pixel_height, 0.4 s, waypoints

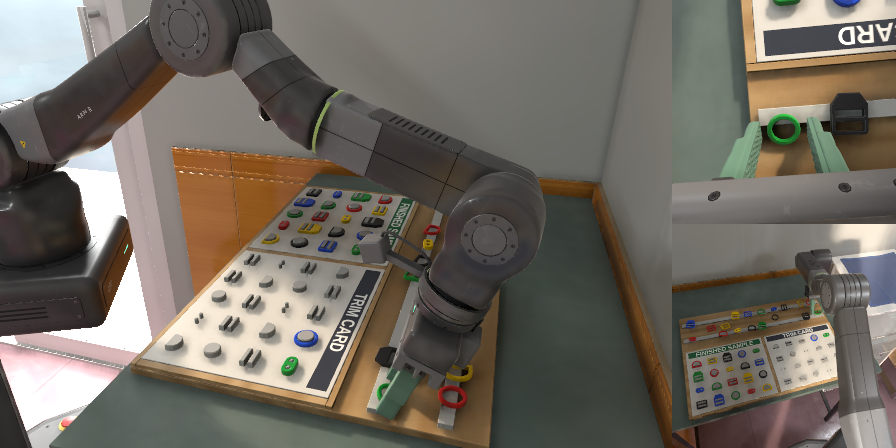R 56 410 444, -36 93 11, 29 0 96, 42. Camera 439, -1 43 90, 100 2 0

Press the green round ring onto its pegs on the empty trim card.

R393388028500501500480
